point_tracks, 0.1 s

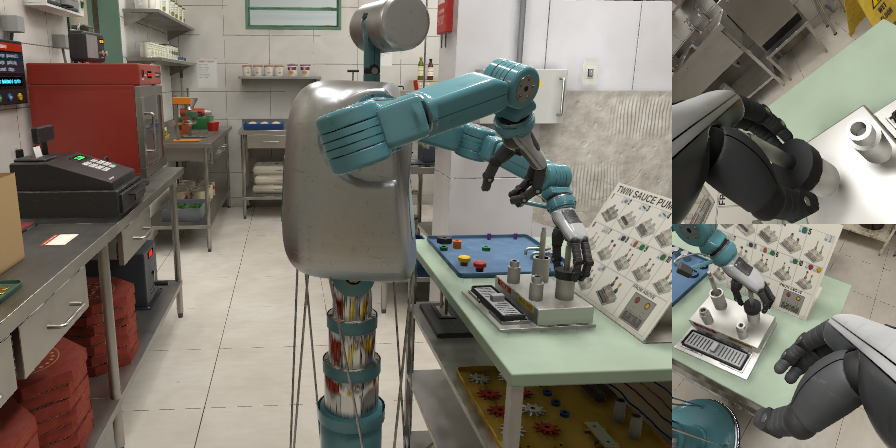R 302 -63 1109, -36 71 61, 93 29 21, 40, tips 15 19 125, 21 74 125, 4 74 125. L 519 104 1360, 1 97 22, -27 -21 94, 56, tips 16 -11 124, 24 -83 125, 7 -82 126. Base. Camera 529, 0 -97 -23
0: (537.4, 136.2, 1.036)
1: (486.0, 183.4, 1.103)
2: (515.0, 193.4, 1.116)
3: (0.015, 0.019, 0.125)
4: (0.021, 0.074, 0.125)
5: (0.004, 0.074, 0.125)
10: (571.1, 217.3, 1.333)
11: (556.4, 265.0, 1.395)
12: (577.9, 274.7, 1.324)
13: (0.016, -0.011, 0.124)
14: (0.024, -0.083, 0.125)
15: (0.007, -0.082, 0.126)
base: (0.000, 0.000, 0.000)

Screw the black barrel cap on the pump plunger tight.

0: (537.4, 136.3, 1.036)
1: (486.1, 183.5, 1.103)
2: (515.0, 193.5, 1.116)
5: (0.004, 0.074, 0.124)
10: (570.5, 217.3, 1.333)
11: (551.6, 265.9, 1.389)
12: (581.4, 273.9, 1.329)
13: (0.016, -0.012, 0.124)
14: (0.024, -0.082, 0.125)
15: (0.006, -0.082, 0.125)
